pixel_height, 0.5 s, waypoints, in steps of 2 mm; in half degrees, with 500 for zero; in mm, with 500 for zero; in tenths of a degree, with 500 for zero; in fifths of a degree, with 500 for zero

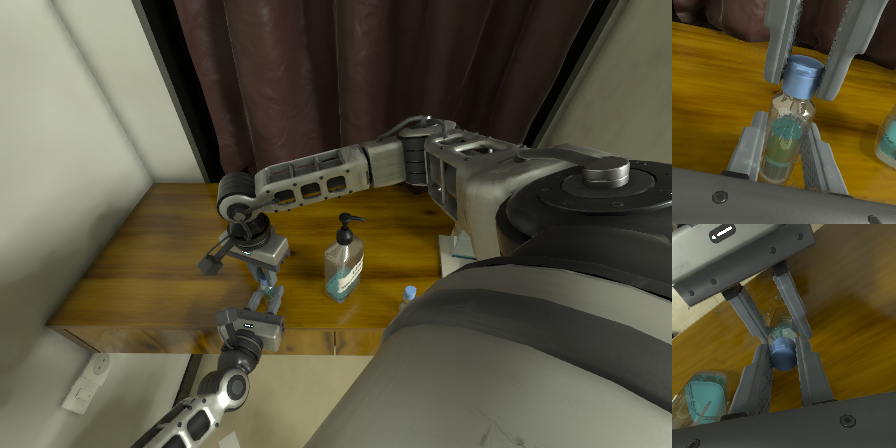R -143 482 328, 0 100 0, -93 0 37, 21. L -142 539 333, 17 17 97, 98 0 -17, 29. Base. Head -48 45. Camera 1338, 0 71 71, 100 0 0

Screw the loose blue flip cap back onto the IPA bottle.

R264277427500553500490 L270289400500500500494 B500500500
